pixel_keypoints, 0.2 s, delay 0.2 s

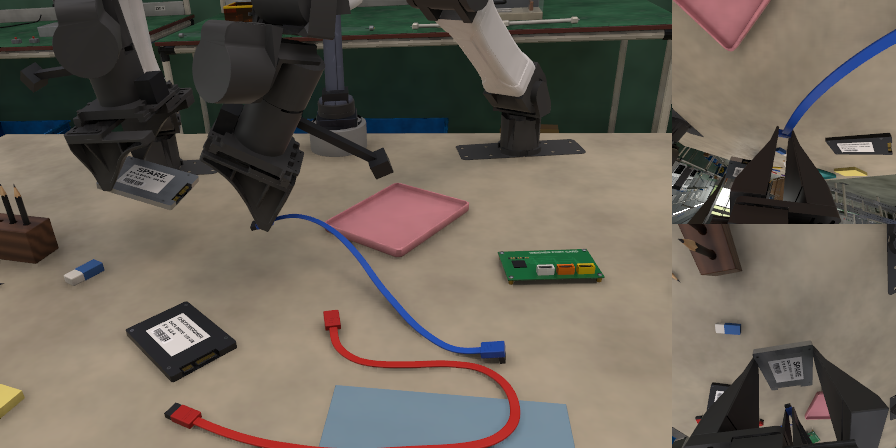R -264 -70 735, 16 82 55, 26 -57 78, 69. L -78 -7 689, -42 72 54, -7 57 -82, 14. Camera 362, -7 -89 -45

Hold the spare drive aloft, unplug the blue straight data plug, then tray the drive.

R249274501270437507304389497 L439416539398545534402528522
